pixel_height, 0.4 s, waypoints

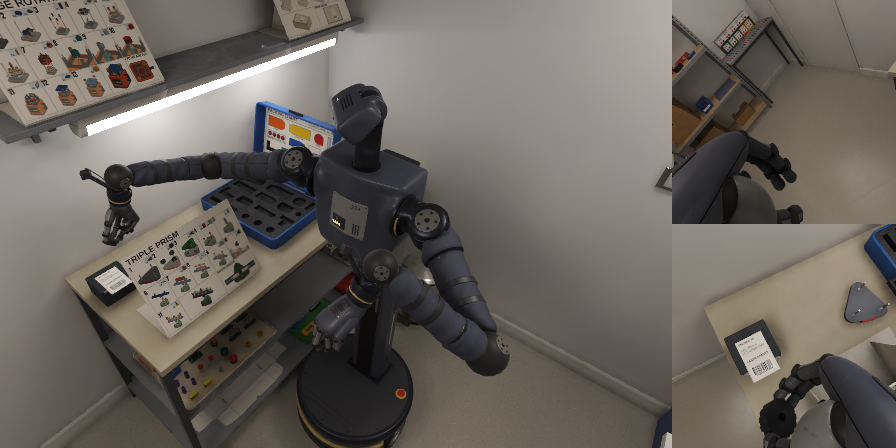R -669 876 967, -32 74 -59, 1 62 78, 32, tips 15 25 124, 24 71 125, 6 72 125, -10 43 56, -22 42 51. L 8 807 564, 0 100 0, 86 0 51, 21, tips 15 -29 125, 24 -65 125, 7 -65 125, -10 -41 66, -21 -39 60. Base. Camera 1192, 1 64 77, 100 -2 0

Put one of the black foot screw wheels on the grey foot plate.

R129240249481546466485t502522493i499488497m500489497r500500500l501499500 L331339385500500500501t500500500i500500500m500500500l499500499 B500500500
